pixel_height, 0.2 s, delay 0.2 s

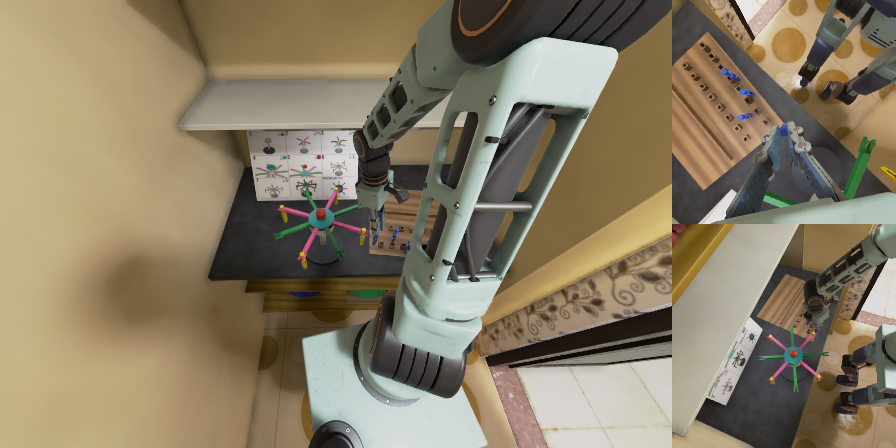R 126 557 410, 17 98 -9, -51 1 -86, 12. Camera 753, 0 80 60, 100 0 0

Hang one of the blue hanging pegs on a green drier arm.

R358245213498549501496
